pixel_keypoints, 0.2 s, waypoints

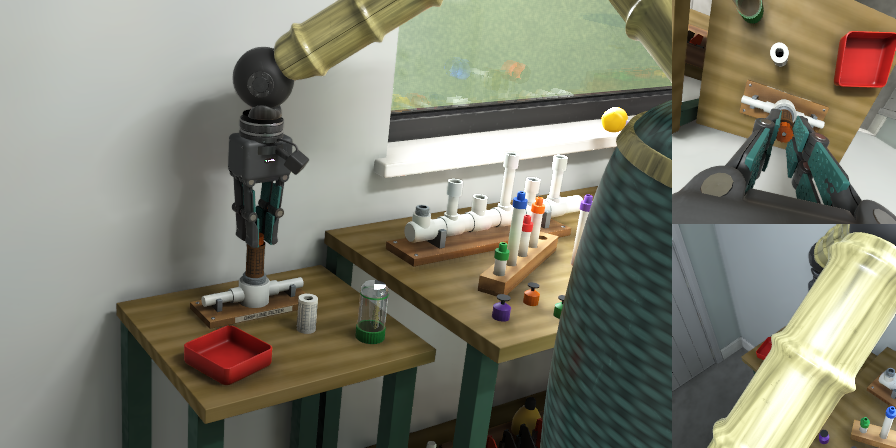R -119 8 1372, -7 93 37, -83 15 -54, 19. Camera 646, 7 -93 -36

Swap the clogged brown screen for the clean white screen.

R424393500427503502414512498
